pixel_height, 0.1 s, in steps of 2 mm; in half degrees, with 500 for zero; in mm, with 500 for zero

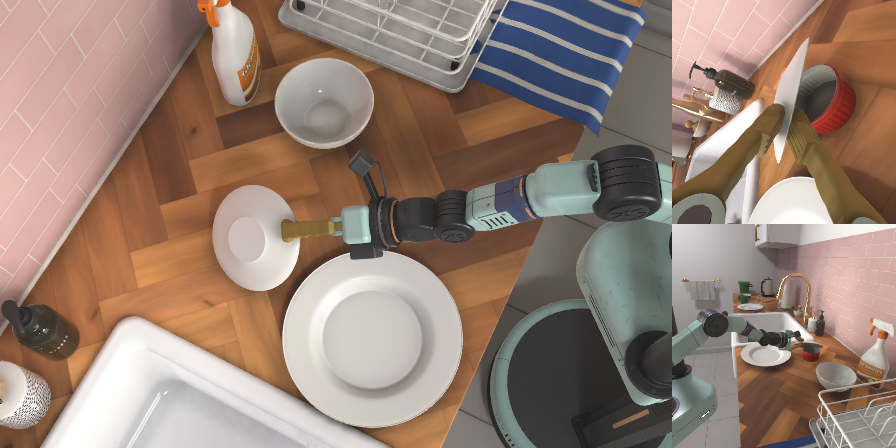R -103 982 383, -94 34 7, 34 87 36, 2. Camera 1992, -4 93 37, 100 5 0

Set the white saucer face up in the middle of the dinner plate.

R313220505500503499498
